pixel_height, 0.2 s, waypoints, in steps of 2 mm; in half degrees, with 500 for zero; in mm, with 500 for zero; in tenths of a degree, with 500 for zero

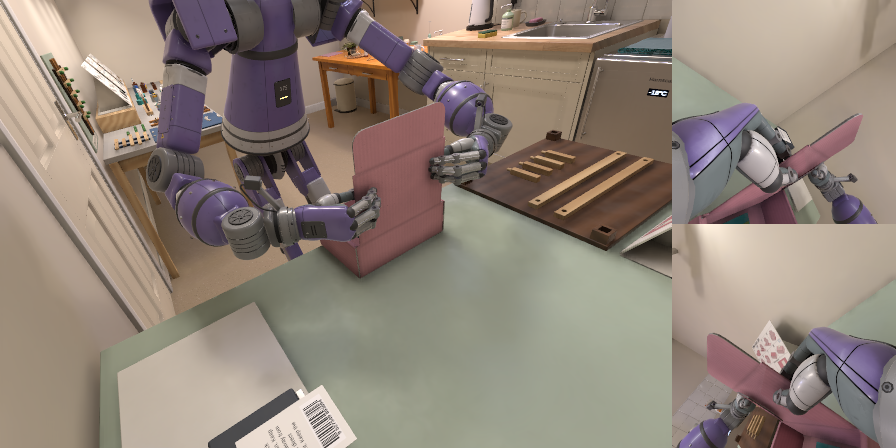R 17 295 520, 73 0 68, 68 0 -73, 4, tips 13 32 123, 18 50 124, 5 51 124, -13 49 120. L 151 294 601, -97 0 -26, -26 0 97, 4, tips 15 -27 124, 21 -46 124, 5 -46 124, -12 -45 120. Base. Camera 1261, -8 56 83, 99 14 0

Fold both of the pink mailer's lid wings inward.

R368194480500499500508t500496500i500507501m500507501r499506500 L432163481500492500509t499505500i499493501m497493500r500495500 B500500500
